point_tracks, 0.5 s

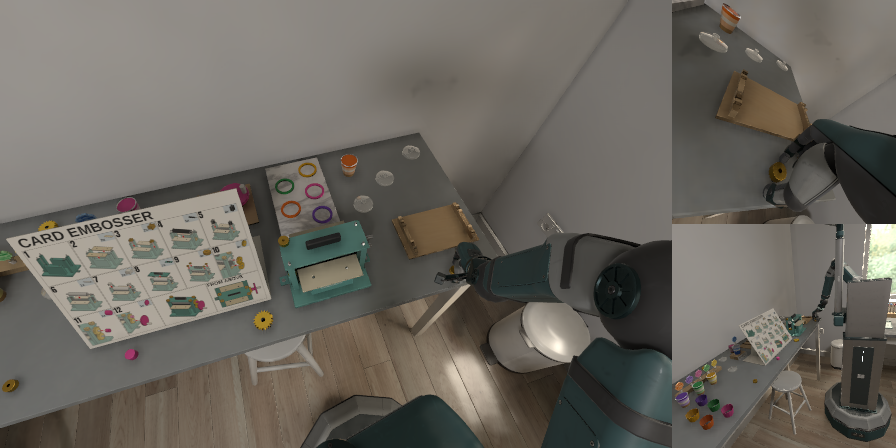R 309 119 812, -1 53 85, 28 -81 51, 22, tips 16 22 124, 15 73 125, 6 44 74. Base. Head 64 58. Camera 1618, 0 -53 -85
0: (471.4, 247.6, 0.710)
1: (453.4, 276.3, 0.801)
2: (454.7, 261.9, 0.823)
3: (0.016, 0.022, 0.124)
4: (0.015, 0.073, 0.125)
5: (0.006, 0.044, 0.074)
base: (0.000, 0.000, 0.000)
head: (1.122, 1.013)

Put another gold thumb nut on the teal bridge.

0: (471.3, 247.5, 0.711)
1: (453.5, 274.2, 0.805)
2: (454.5, 263.8, 0.820)
3: (0.016, 0.029, 0.124)
4: (0.015, 0.063, 0.125)
5: (0.006, 0.043, 0.073)
head: (1.120, 1.013)
